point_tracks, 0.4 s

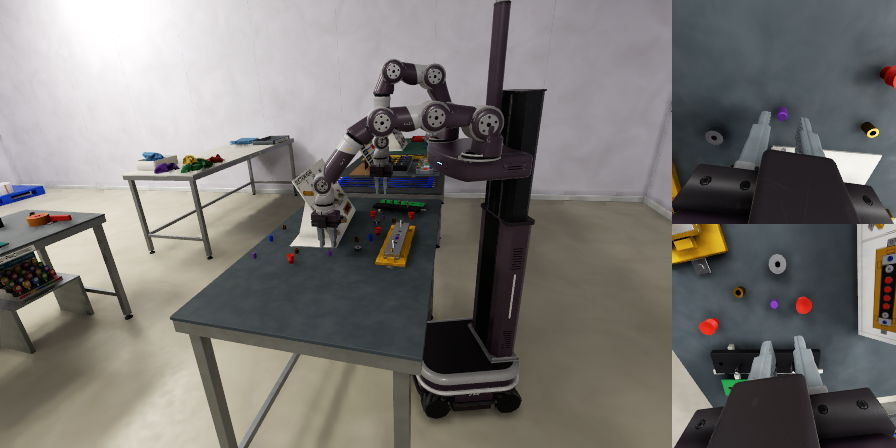R 206 -147 1558, 7 93 37, -95 -5 31, 25. L -29 71 1247, 7 93 36, -95 -5 31, 33. Base. Camera 569, -7 -93 -36
0: (380.1, 164.1, 1.514)
1: (385.7, 190.6, 1.551)
2: (375.7, 190.4, 1.565)
10: (324.3, 211.3, 1.204)
11: (320.2, 242.1, 1.255)
12: (334.0, 243.1, 1.239)
base: (0.000, 0.000, 0.000)

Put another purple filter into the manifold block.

0: (380.1, 164.1, 1.514)
1: (385.6, 190.6, 1.551)
2: (375.7, 190.4, 1.565)
10: (325.6, 217.6, 1.213)
11: (321.2, 247.9, 1.265)
12: (335.0, 249.0, 1.248)
base: (0.000, 0.000, 0.001)
